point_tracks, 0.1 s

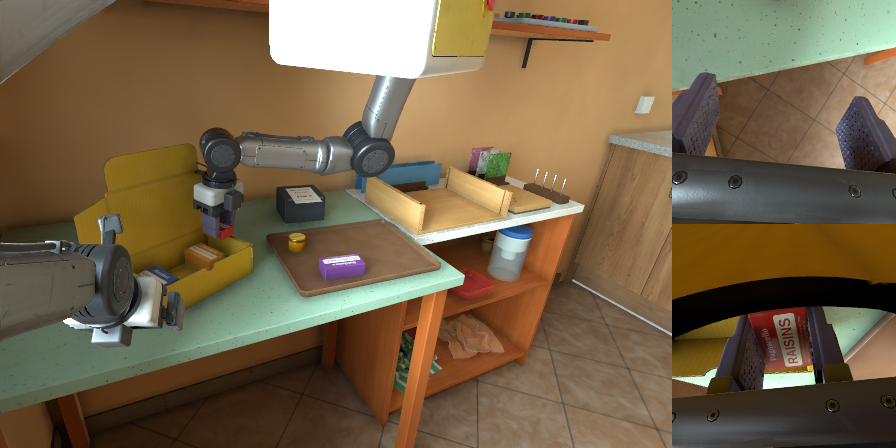R -255 5 868, -15 88 46, 48 -34 81, 35. L -272 128 549, -13 42 90, 99 1 14, 94. Base. Camera 485, 6 -91 -42
0: (218.6, 173.8, 0.813)
1: (208.4, 229.7, 0.846)
2: (226.5, 220.9, 0.890)
10: (102.8, 293.5, 0.441)
11: (180.5, 315.0, 0.557)
12: (92.7, 317.3, 0.541)
base: (0.000, 0.000, 0.000)

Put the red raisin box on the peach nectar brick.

0: (206.0, 174.8, 0.802)
1: (196.9, 230.5, 0.839)
2: (215.2, 223.1, 0.877)
10: (102.7, 293.4, 0.441)
11: (180.5, 314.9, 0.557)
12: (92.7, 317.2, 0.541)
